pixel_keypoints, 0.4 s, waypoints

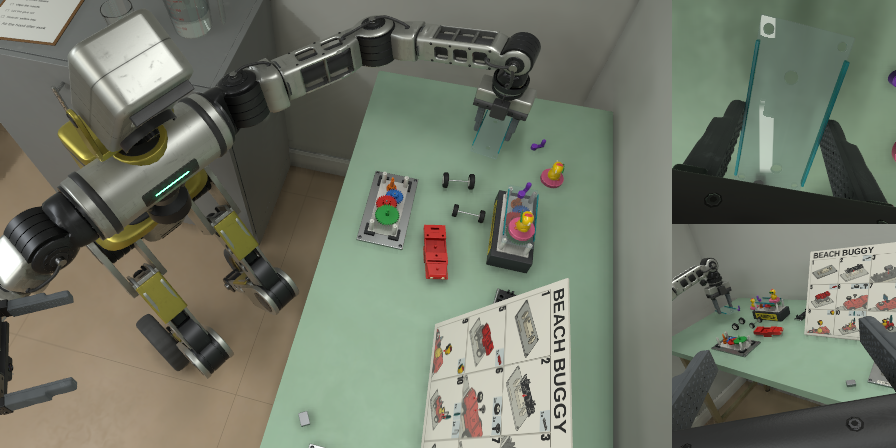R -344 146 676, 95 -22 20, 30 79 -53, 110. L 343 -206 1172, 1 52 86, 91 36 -23, 58. Base. Camera 961, -1 -52 -85

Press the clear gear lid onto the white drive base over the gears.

L665293464663370462640341472
